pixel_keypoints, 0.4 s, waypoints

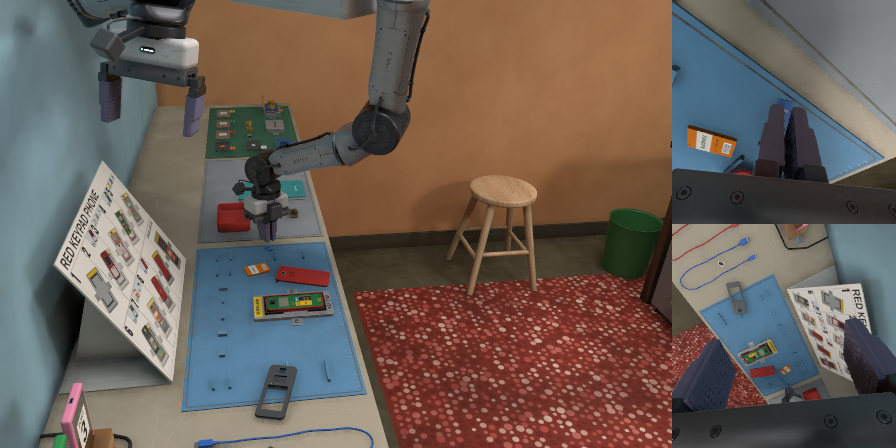R -236 -136 776, -16 92 34, -98 -18 1, 94. L -168 26 1488, -2 91 41, 79 -24 56, 5. Base. Camera 771, 2 -88 -48

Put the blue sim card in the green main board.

R322195500 L430465499435528503429532506 B500500500
